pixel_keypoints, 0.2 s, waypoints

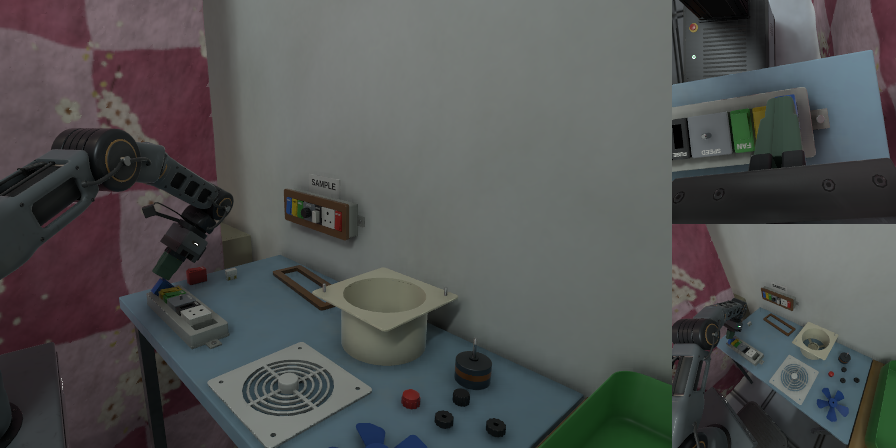R -377 104 986, -51 83 -21, -64 -21 74, 0. Base. Camera 1242, -1 -96 -27

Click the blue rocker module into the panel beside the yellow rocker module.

R360502504331572501327567506 B500500500
